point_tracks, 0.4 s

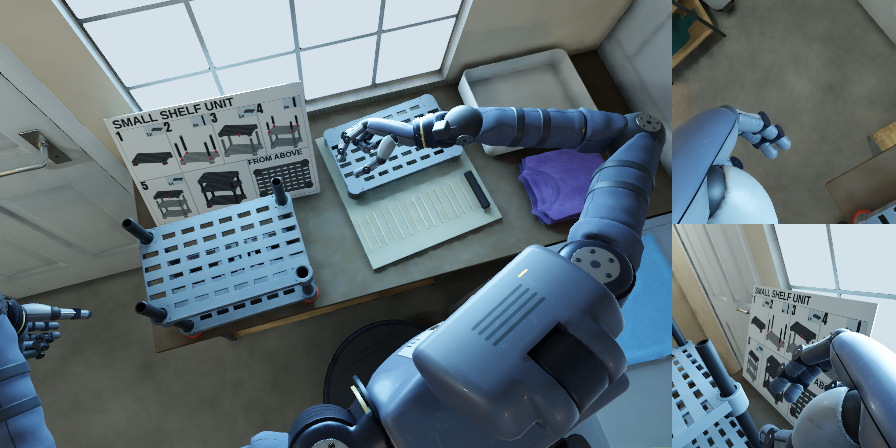R 31 -119 894, -65 68 34, -71 -70 5, 27, tips 15 26 125, 23 68 125, 6 68 125, -10 40 66, -21 39 58. L -476 175 799, 45 17 88, 84 -40 -36, 72, tips 15 -3 124, 24 -90 125, 6 -90 125, -10 -40 66, -21 -39 60. Base. Camera 1976, 0 -34 -94
0: (392.3, 116.5, 0.853)
1: (359.0, 171.1, 0.893)
2: (342.0, 154.5, 0.895)
3: (0.015, 0.026, 0.125)
4: (0.023, 0.068, 0.125)
5: (0.006, 0.068, 0.125)
6: (-0.010, 0.040, 0.066)
7: (-0.021, 0.039, 0.058)
10: (-10.3, 324.1, 0.694)
11: (82.6, 313.4, 0.782)
12: (49.9, 330.2, 0.815)
13: (0.015, -0.003, 0.124)
14: (0.024, -0.090, 0.125)
15: (0.006, -0.090, 0.125)
16: (-0.010, -0.040, 0.066)
17: (-0.021, -0.039, 0.060)
base: (0.000, 0.000, 0.000)

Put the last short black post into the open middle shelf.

0: (415.3, 119.0, 0.854)
1: (388.7, 171.8, 0.923)
2: (370.1, 157.8, 0.920)
3: (0.015, 0.025, 0.125)
5: (0.007, 0.068, 0.125)
7: (-0.021, 0.040, 0.059)
10: (-10.4, 324.1, 0.694)
11: (82.4, 313.5, 0.782)
12: (49.9, 330.3, 0.815)
14: (0.023, -0.090, 0.125)
15: (0.006, -0.091, 0.125)
